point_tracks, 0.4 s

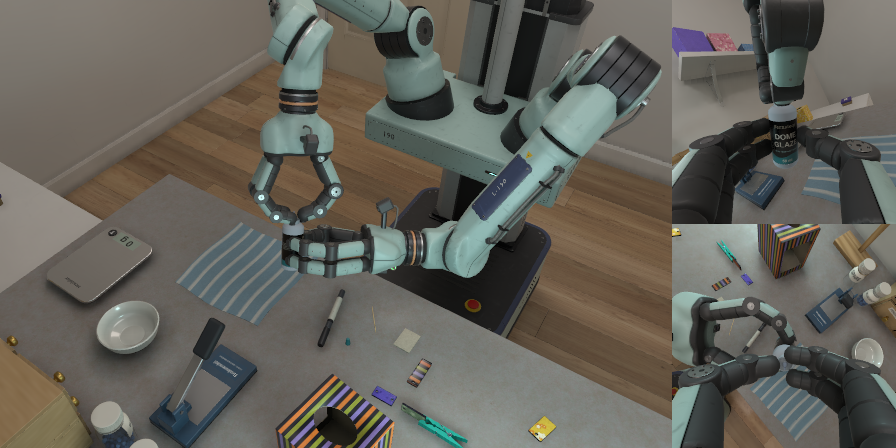R -68 -7 943, -6 94 34, -96 4 -27, 5, tips 0 -16 160, 15 9 160, -15 14 161. L -62 37 960, -99 -2 -12, -11 -33 94, 29, tips 0 26 177, 15 -25 177, -15 -25 178. Camera 843, 0 -73 -69
0: (295.9, 146.2, 0.903)
1: (301.0, 218.2, 0.947)
2: (285.7, 218.8, 0.940)
3: (0.000, -0.016, 0.160)
4: (0.015, 0.009, 0.160)
5: (-0.015, 0.014, 0.161)
10: (368.7, 246.3, 0.975)
11: (296.8, 239.9, 0.983)
12: (298.3, 250.7, 0.937)
13: (0.000, 0.026, 0.177)
14: (0.015, -0.025, 0.177)
15: (-0.015, -0.025, 0.178)

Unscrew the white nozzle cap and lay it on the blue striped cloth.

0: (295.9, 146.4, 0.903)
1: (299.3, 218.5, 0.946)
2: (287.2, 218.8, 0.941)
3: (0.000, 0.000, 0.149)
4: (0.015, 0.002, 0.156)
5: (-0.015, -0.003, 0.150)
10: (368.6, 246.1, 0.975)
11: (296.9, 241.5, 0.976)
12: (298.0, 249.1, 0.944)
13: (0.000, 0.004, 0.168)
14: (0.015, -0.008, 0.172)
15: (-0.015, -0.006, 0.171)
